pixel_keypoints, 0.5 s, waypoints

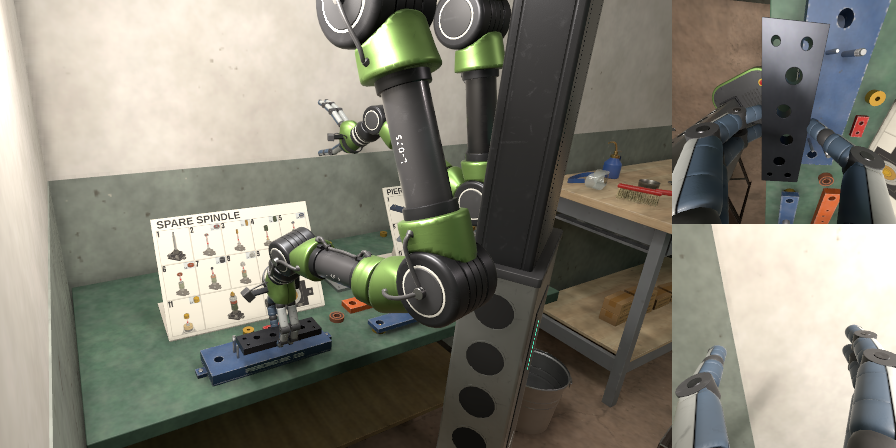R -36 -280 1392, -66 -34 67, 7 -91 -40, 126, tips 0 -75 146, 12 74 147, -12 74 147. L -121 234 1031, -4 93 37, -48 -34 81, 44, tips 0 32 145, 12 -29 146, -12 -29 146. Base. Camera 1489, 4 -93 -37

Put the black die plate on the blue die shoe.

R515370500t500500500i500500500m500500500 L431571553427632545435648558t500470490i500525491m500524492 B500500500
